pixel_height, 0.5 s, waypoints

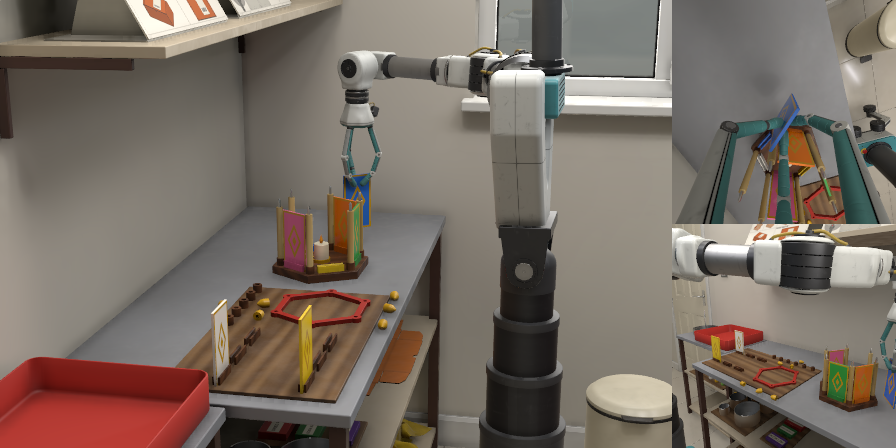R 48 611 2607, 0 100 -1, 43 -1 -90, 9, tips 0 -7 200, 11 7 199, -12 6 199. Base. Camera 793, 0 27 96, 100 1 0

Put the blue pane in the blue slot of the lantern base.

R306183184502519500491t500507497i497494498m502495499 B500500500
